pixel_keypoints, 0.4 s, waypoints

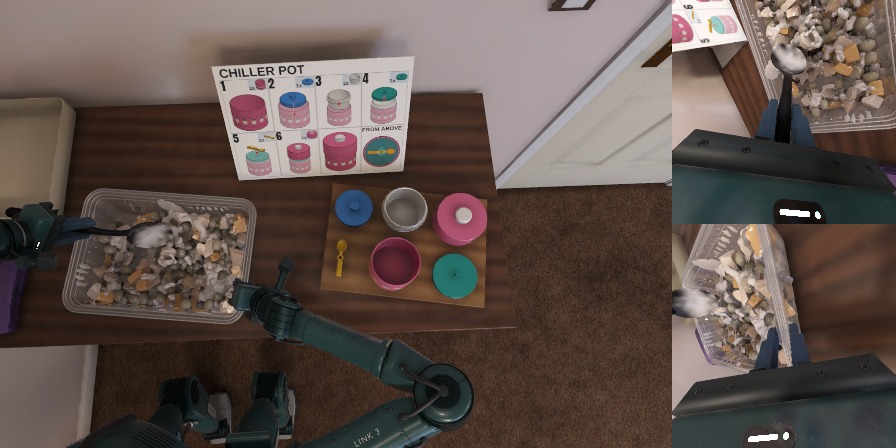R -203 134 955, -52 -16 84, 81 21 54, 16. L -490 9 848, 36 -12 92, -55 77 32, 19. Base. Camera 1904, 0 -26 -97

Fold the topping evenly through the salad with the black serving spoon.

R428614499403588504411590495 L201545453251550462254528476 B500500500
